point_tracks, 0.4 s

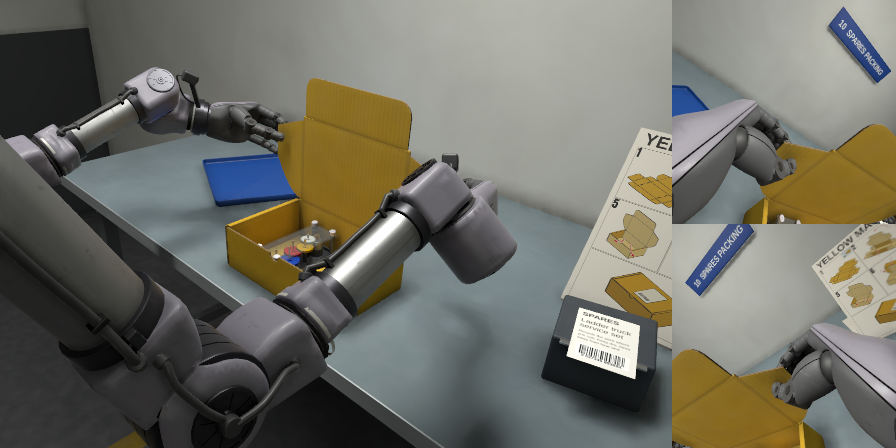R 146 -47 792, -47 -18 87, 88 -17 44, 12, tips 15 33 124, 22 60 125, 5 61 125, -12 61 122, -31 62 110. L -99 -165 996, 85 46 -24, -44 39 -81, 12, tips 15 -33 124, 22 -59 125, 5 -60 125, -12 -61 121, -31 -62 109. Base. Camera 1317, 4 -88 -47
0: (494.7, 202.2, 0.688)
1: (426.4, 192.0, 0.785)
2: (444.1, 188.9, 0.799)
3: (0.015, 0.033, 0.124)
4: (0.022, 0.060, 0.125)
5: (0.005, 0.061, 0.125)
6: (-0.012, 0.061, 0.122)
7: (-0.031, 0.062, 0.110)
10: (228.1, 105.7, 1.024)
11: (276.5, 134.9, 0.983)
12: (285.4, 130.6, 1.009)
13: (0.015, -0.033, 0.124)
14: (0.022, -0.059, 0.125)
15: (0.005, -0.060, 0.125)
16: (-0.012, -0.061, 0.121)
17: (-0.031, -0.062, 0.109)
base: (0.000, 0.000, 0.000)

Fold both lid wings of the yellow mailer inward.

0: (494.8, 202.3, 0.687)
1: (429.6, 191.4, 0.787)
2: (441.0, 189.4, 0.796)
3: (0.015, 0.039, 0.124)
4: (0.021, 0.053, 0.125)
5: (0.005, 0.053, 0.126)
6: (-0.011, 0.053, 0.122)
7: (-0.030, 0.053, 0.109)
10: (228.1, 105.8, 1.024)
11: (277.6, 134.4, 0.986)
12: (284.2, 131.2, 1.005)
13: (0.015, -0.037, 0.124)
14: (0.021, -0.054, 0.125)
15: (0.005, -0.053, 0.125)
16: (-0.012, -0.055, 0.121)
17: (-0.030, -0.053, 0.110)
